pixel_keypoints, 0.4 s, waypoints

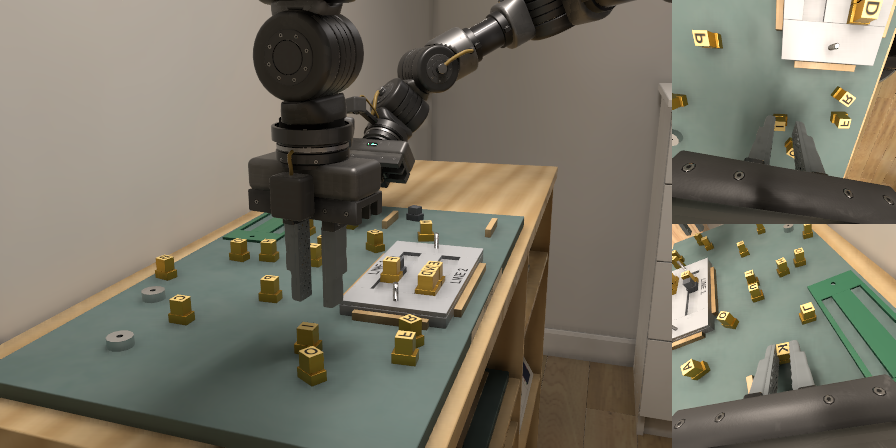R 22 -22 1016, -39 80 -47, -86 -12 50, 15. L -17 59 630, 2 96 28, 86 13 -50, 23. Base. Camera 307, -3 -96 -28

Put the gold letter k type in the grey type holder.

R542387499527480497500474502 L466412489493610495449602484
